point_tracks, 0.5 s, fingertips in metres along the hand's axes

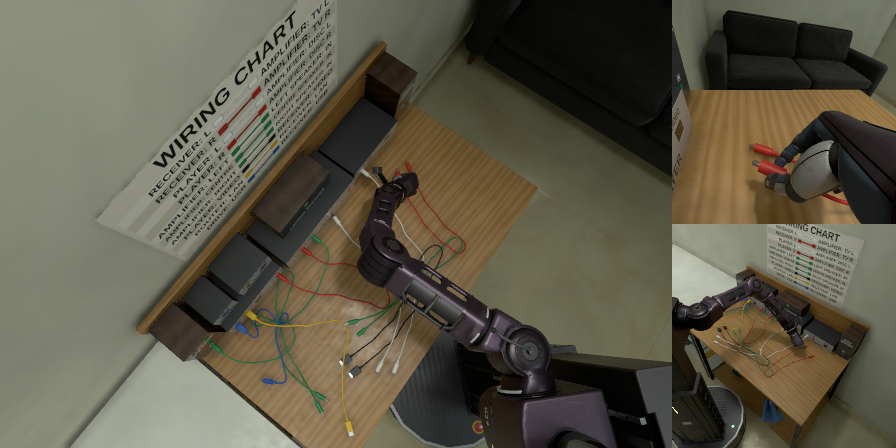R 192 -142 1254, -14 -25 96, 96 -28 7, 3, tips 14 28 105, 13 49 106, 6 38 54, -9 35 48, -18 34 44. Base. Camera 1240, 0 -24 -97
0: (411.7, 182.2, 1.140)
1: (395.4, 176.8, 1.254)
2: (402.5, 174.8, 1.255)
3 thumb: (0.014, 0.028, 0.105)
4 index: (0.013, 0.049, 0.106)
5 middle: (0.006, 0.038, 0.054)
6 ring: (-0.009, 0.035, 0.048)
7 little: (-0.018, 0.034, 0.044)
base: (0.000, 0.000, 0.000)

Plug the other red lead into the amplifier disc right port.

0: (399.7, 193.7, 1.122)
1: (379.3, 191.0, 1.233)
2: (384.7, 187.2, 1.236)
3 thumb: (0.015, 0.037, 0.102)
4 index: (0.014, 0.041, 0.104)
7 little: (-0.018, 0.035, 0.043)
